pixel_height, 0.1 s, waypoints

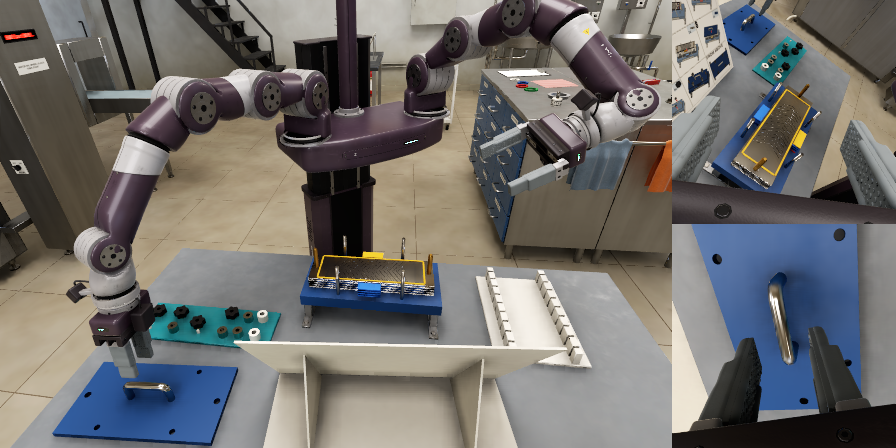R -383 548 452, -2 99 -15, 8 15 99, 38. L 281 279 626, -91 41 -7, -19 -29 94, 94. Base. Camera 651, -2 52 85, 100 4 0

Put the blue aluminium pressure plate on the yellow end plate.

R142373073499500501500 L500167372500500501500 B500500500
